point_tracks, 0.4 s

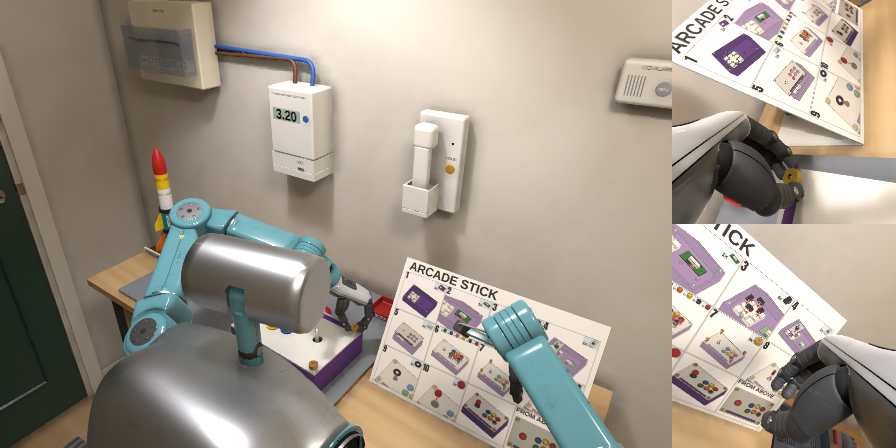R 325 285 830, 1 88 47, 80 -29 53, 25, tips 15 27 124, 24 67 126, 6 67 125. L 44 243 1149, 1 88 47, -99 7 -11, 13, tips 15 -33 124, 24 -61 125, 6 -60 124. Base. Camera 842, -1 -89 -46
0: (536.7, 334.7, 0.774)
1: (516.3, 395.2, 0.818)
2: (531.6, 382.8, 0.842)
3: (0.015, 0.027, 0.124)
4: (0.024, 0.067, 0.126)
5: (0.006, 0.067, 0.125)
10: (353.8, 283.3, 1.093)
11: (346.5, 325.5, 1.147)
12: (360.2, 324.2, 1.151)
13: (0.015, -0.033, 0.124)
14: (0.024, -0.061, 0.125)
15: (0.006, -0.060, 0.124)
base: (0.000, 0.000, 0.000)

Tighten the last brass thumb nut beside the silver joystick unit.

0: (536.8, 334.4, 0.774)
1: (516.4, 394.9, 0.818)
2: (531.7, 382.6, 0.841)
5: (0.006, 0.067, 0.126)
10: (353.9, 283.4, 1.093)
11: (349.9, 323.5, 1.154)
12: (357.1, 326.4, 1.144)
13: (0.016, -0.044, 0.121)
14: (0.022, -0.054, 0.123)
15: (0.006, -0.056, 0.123)
